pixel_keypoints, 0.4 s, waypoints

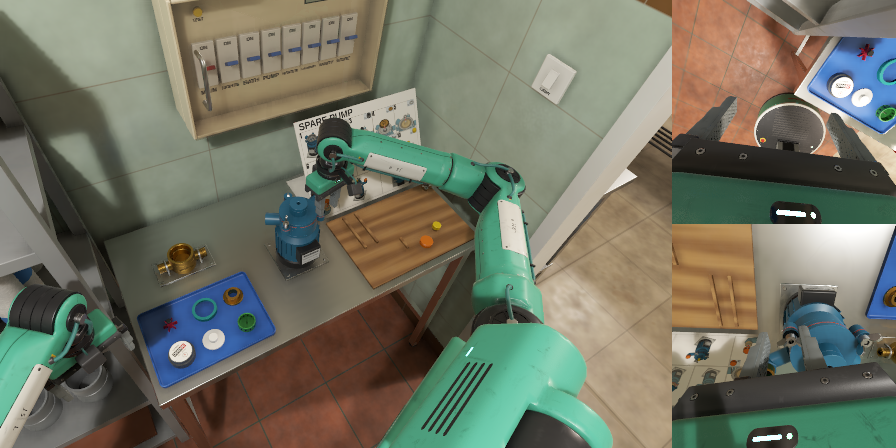R -23 -44 1052, -9 63 77, -72 49 -49, 35. L -424 256 765, -9 63 77, 62 -57 54, 110. Base. Camera 996, 9 -63 -77

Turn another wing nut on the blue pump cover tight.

R490402523495447523476464520 L237671499295674499228756499 B500500500
